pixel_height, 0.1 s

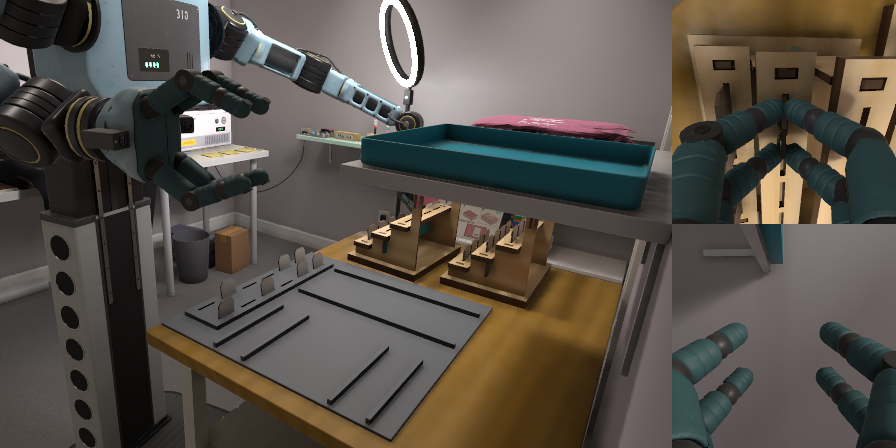R -76 66 410, 96 1 -27, 0 -100 0, 48, tips 18 -32 131, 19 32 131, -19 32 131, -19 -32 131. L 241 345 1242, 17 98 -12, 78 -21 -58, 0, tips 19 7 130, 19 -7 131, -19 -8 130, -19 6 130. Base. Camera 470, 2 31 95, 100 -5 0

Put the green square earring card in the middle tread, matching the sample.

R245143403500500500501t500500500i500500500m500501500r500500500 L417206120503500503500t500491496i500515492m500514493r500486493 B500500500
